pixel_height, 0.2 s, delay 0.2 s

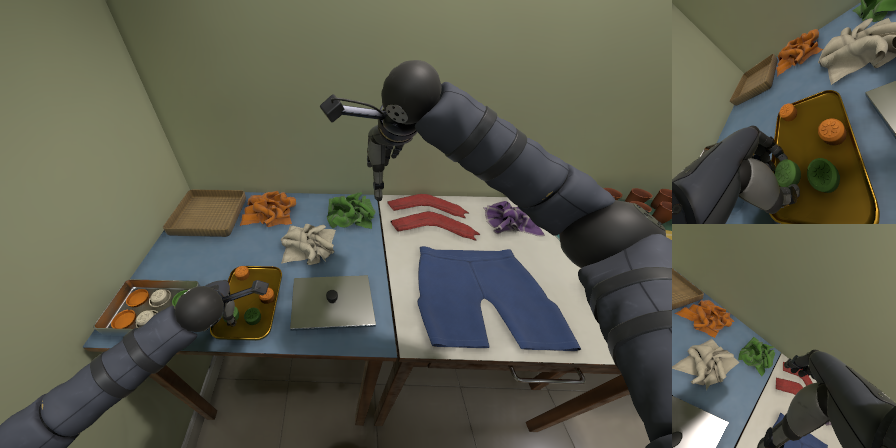R 81 312 472, 0 100 0, 1 0 100, 96, tips 15 -12 123, 21 106 124, 4 106 125, -13 107 122, -28 104 102. L -257 612 338, 0 100 0, 41 0 -91, 21, tips 15 -21 125, 15 -71 126, 6 -43 74, -10 -40 66, -22 -39 59. Base. Head 0 43. Camera 635, 0 68 73, 100 0 0

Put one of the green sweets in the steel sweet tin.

L230311022500500500484t501494498i501507498m500500498r500500497l501499497
